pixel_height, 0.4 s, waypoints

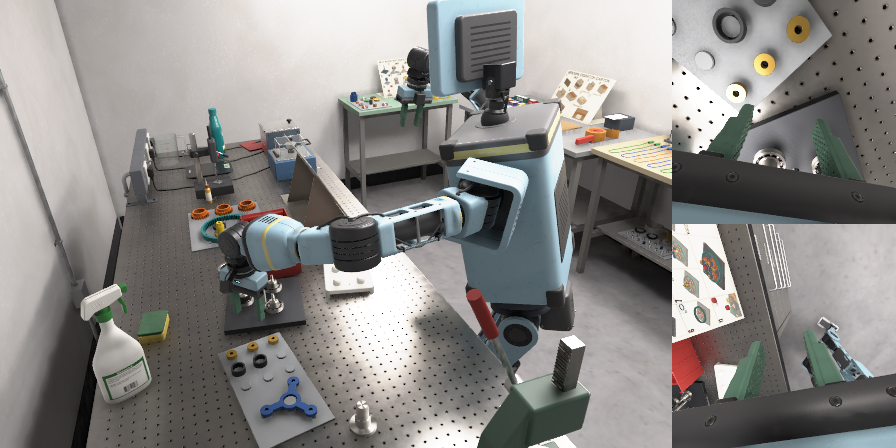R 224 468 1628, -16 98 10, 94 12 32, 41. L -258 749 990, -2 100 0, -88 -1 48, 63. Base. Camera 833, -2 46 89, 100 5 0

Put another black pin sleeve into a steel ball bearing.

R409121365500500500500 L257346060500500499500 B500500500
